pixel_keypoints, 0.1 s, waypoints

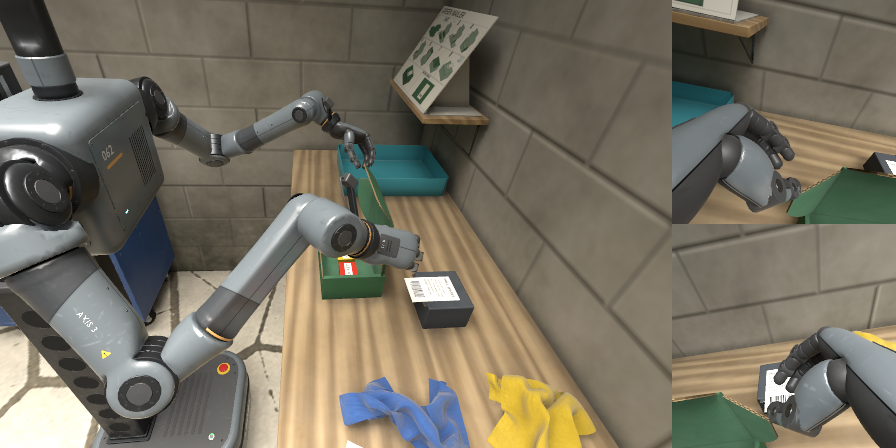R 119 45 668, 11 16 98, 96 22 -15, 20, tips 16 28 123, 25 65 124, 6 65 124, -14 65 121. L 80 -179 969, 25 96 -10, -89 19 -42, 20, tips 16 -28 124, 25 -65 125, 6 -65 124, -14 -66 121. Base. Camera 662, 5 -80 -59

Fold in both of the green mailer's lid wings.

R557555511544547511566554509t500500500i500500500m500500500r500500500 L512363534519417526528415521t500500500i500501500m500500501r500500500 B500500500
